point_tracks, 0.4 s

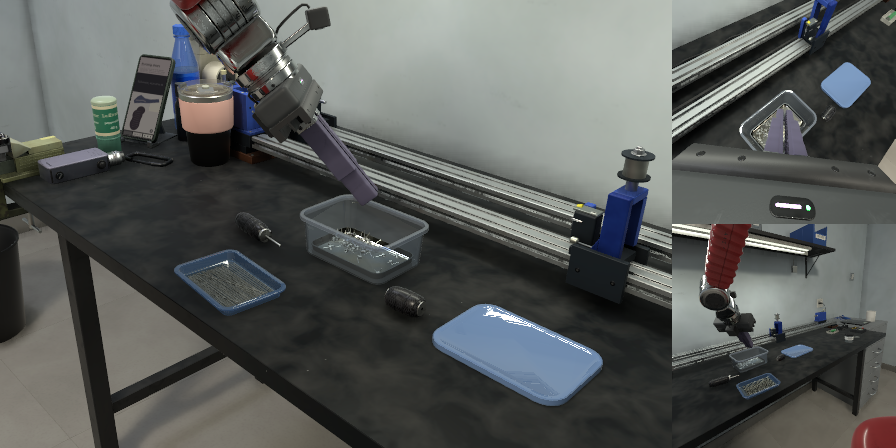R 35 -41 845, 62 73 28, -8 42 -91, 4. Camera 416, 1 -91 -42
0: (301.5, 113.9, 0.811)
1: (363.9, 185.9, 0.856)
2: (363.0, 193.2, 0.834)

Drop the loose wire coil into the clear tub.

0: (301.0, 114.4, 0.815)
1: (363.5, 185.8, 0.860)
2: (362.3, 193.5, 0.837)
